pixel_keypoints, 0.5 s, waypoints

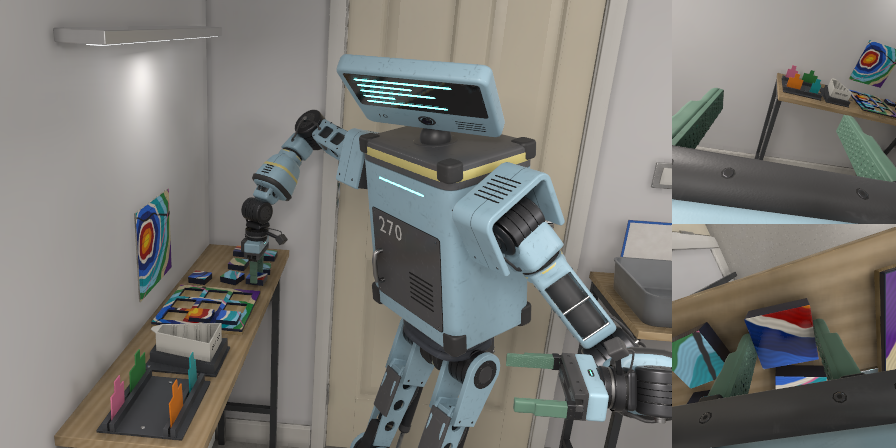R -244 157 1888, -5 95 32, -15 31 -94, 54. L 285 247 965, -99 -3 16, 16 -35 92, 110. Base. Camera 782, 5 -95 -31

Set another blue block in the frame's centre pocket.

R415501477419552474409563480 L759741500 B500500500
